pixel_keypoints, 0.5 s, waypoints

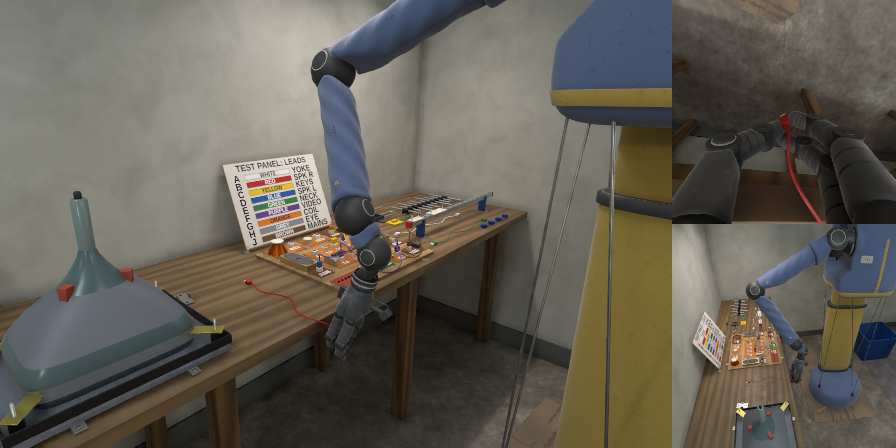R 12 301 1026, -27 89 36, -52 17 -83, 0, tips 0 -11 176, 15 15 179, -15 3 175. Base. Camera 1232, 0 -96 -29

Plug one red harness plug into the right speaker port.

R512548476504613476501620467t500511496i500485494m500498499 B500500500
